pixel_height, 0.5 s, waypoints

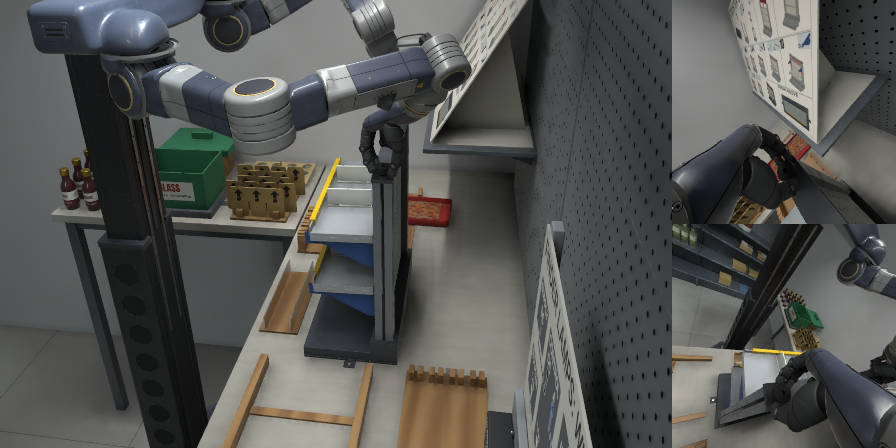R 66 502 1080, 0 100 0, -69 0 73, 24, tips 14 28 124, 24 66 126, 6 66 125, -10 41 66, -21 39 60. L 125 501 1395, 0 100 0, -45 0 -89, 23, tips 16 -26 124, 24 -65 125, 6 -65 125, -10 -41 57, -22 -41 52. Base. Camera 912, -2 50 87, 100 4 0

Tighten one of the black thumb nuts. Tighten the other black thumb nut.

R382166411499626499486t502504499i500498500m501498500r500500499l499500500 L399105411499626501485t500487497i499507498m500505499r499499501l500500500 B501500500
